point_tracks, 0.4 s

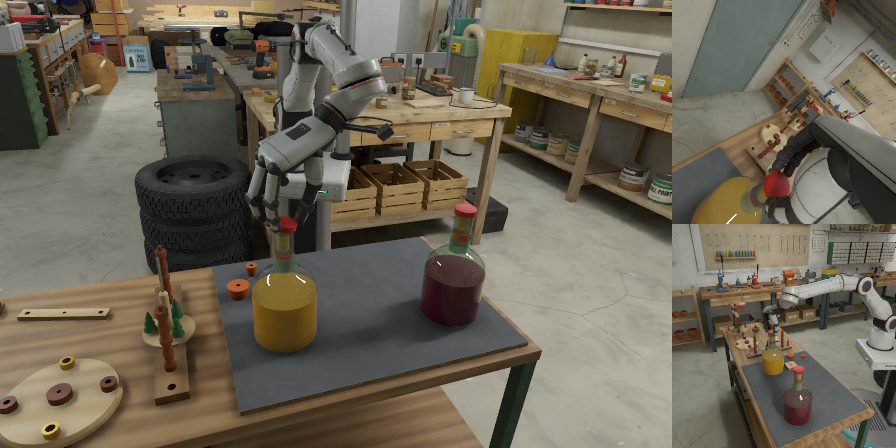R -102 -11 871, -20 87 45, -80 11 -58, 39, tips 20 26 177, 34 84 179, 9 87 178, -14 60 81, -31 59 73. Base. Camera 690, 3 -89 -46
0: (291.2, 158.1, 0.818)
1: (294.3, 215.6, 0.888)
2: (267.3, 218.9, 0.854)
3: (0.020, 0.026, 0.177)
4: (0.034, 0.084, 0.179)
5: (0.009, 0.087, 0.178)
6: (-0.014, 0.060, 0.081)
7: (-0.031, 0.059, 0.073)
base: (0.000, 0.000, 0.000)

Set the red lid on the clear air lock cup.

0: (288.5, 160.6, 0.821)
1: (289.9, 218.4, 0.887)
2: (270.1, 221.3, 0.862)
3: (0.022, 0.037, 0.176)
4: (0.033, 0.077, 0.177)
5: (0.009, 0.084, 0.177)
6: (-0.014, 0.061, 0.081)
7: (-0.030, 0.059, 0.073)
